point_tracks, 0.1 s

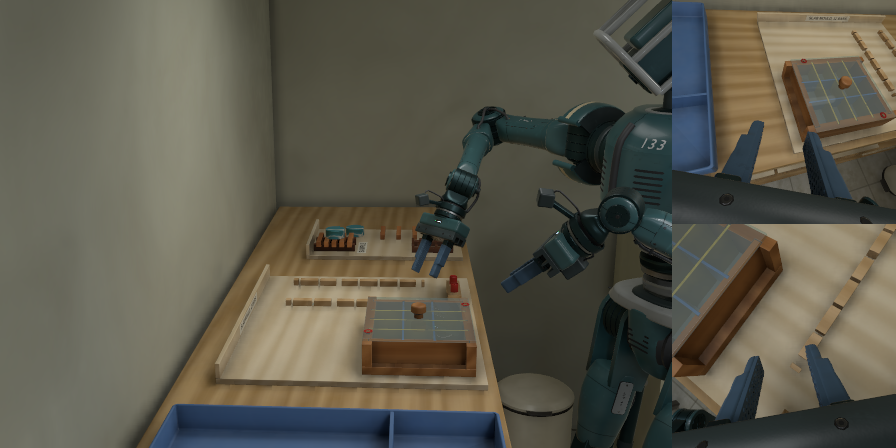R 199 100 1857, -40 91 -12, -66 -19 73, 43. L 293 91 1375, -66 54 52, 47 -25 85, 40. Base. Camera 702, -2 -96 -27
0: (445.7, 219.0, 1.871)
1: (435.4, 271.5, 1.834)
2: (414.5, 264.9, 1.879)
10: (573.1, 239.9, 1.312)
11: (519.1, 273.0, 1.400)
12: (508.3, 284.1, 1.349)
base: (0.000, 0.000, 0.000)

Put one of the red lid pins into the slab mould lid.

0: (445.7, 219.1, 1.871)
1: (435.4, 271.6, 1.834)
2: (414.4, 265.0, 1.879)
10: (573.1, 240.0, 1.312)
11: (519.0, 273.0, 1.400)
12: (508.3, 284.2, 1.349)
base: (-0.012, 0.028, -0.091)
